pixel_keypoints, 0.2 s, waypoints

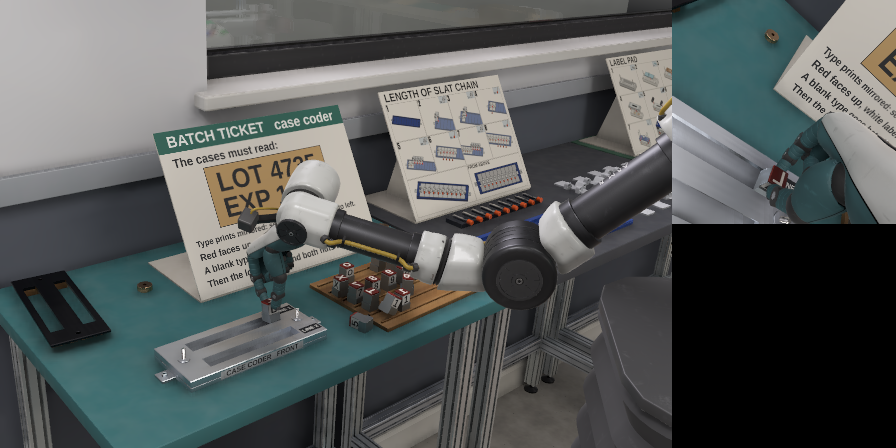R -105 121 1221, 4 96 28, -64 -19 74, 4, tips 15 34 124, 16 62 125, 7 45 62, -10 43 56, -22 42 51. Base. Camera 637, 5 -92 -38

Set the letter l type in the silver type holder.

R436514493440620503433613499t502519493i503481493m500500500r500500500l500500500 B500499500
